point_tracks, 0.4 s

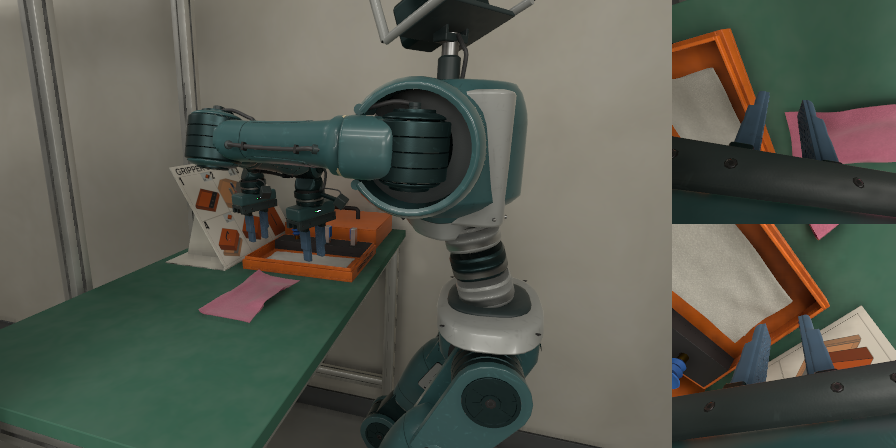R -209 31 1150, 5 96 28, -71 23 -67, 30. L -51 69 1000, 6 95 29, -71 25 -66, 30. Base. Camera 389, 0 -97 -24
0: (252.8, 190.8, 1.116)
1: (265.1, 232.1, 1.167)
2: (249.8, 236.8, 1.134)
10: (309.4, 202.8, 0.965)
11: (305.3, 255.5, 0.984)
12: (321.2, 249.3, 1.017)
base: (0.000, 0.000, 0.000)

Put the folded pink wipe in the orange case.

0: (252.2, 192.7, 1.109)
1: (265.5, 235.3, 1.151)
2: (247.5, 238.5, 1.129)
10: (283.8, 208.4, 0.922)
11: (277.6, 263.0, 0.943)
12: (298.5, 258.5, 0.964)
